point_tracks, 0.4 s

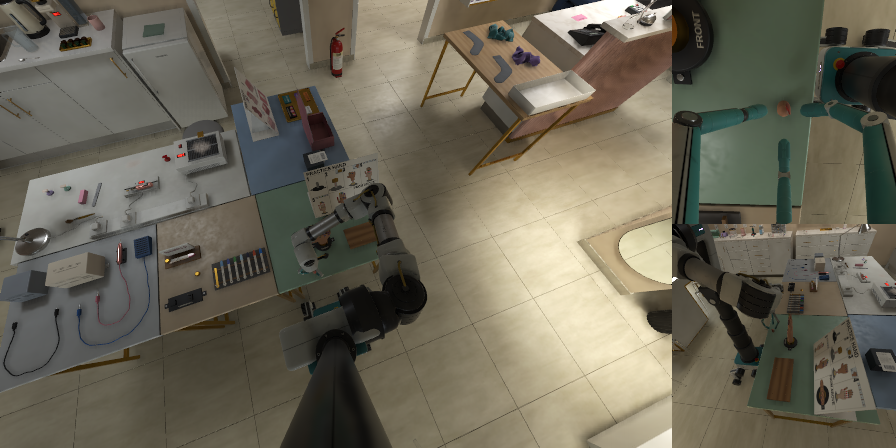R -120 242 1177, 1 40 92, -15 91 -39, 45, tips 0 -29 199, 25 14 199, -25 15 199. Base. Camera 1234, 0 -40 -92
0: (309.6, 263.8, 1.067)
1: (313.3, 263.0, 1.190)
2: (311.0, 275.3, 1.164)
3: (0.000, -0.029, 0.199)
4: (0.025, 0.014, 0.199)
5: (-0.025, 0.015, 0.199)
base: (0.000, 0.000, 0.000)

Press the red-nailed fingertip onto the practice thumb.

0: (309.8, 263.5, 1.069)
1: (313.4, 263.0, 1.191)
2: (311.1, 274.8, 1.166)
3: (0.000, -0.027, 0.199)
4: (0.023, 0.014, 0.199)
5: (-0.023, 0.013, 0.199)
